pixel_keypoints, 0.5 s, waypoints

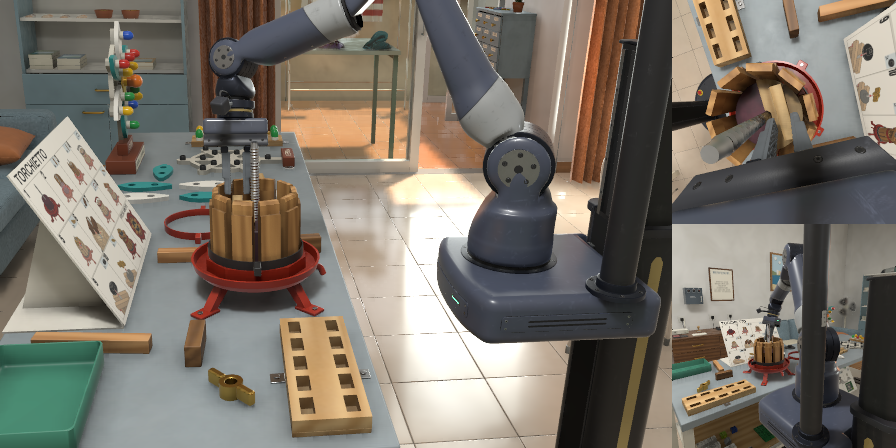R -175 -64 1290, 2 100 6, -99 3 -14, 21. Base. Camera 587, 2 -94 -35

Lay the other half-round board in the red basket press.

R397307529419403540399408527 B500500500
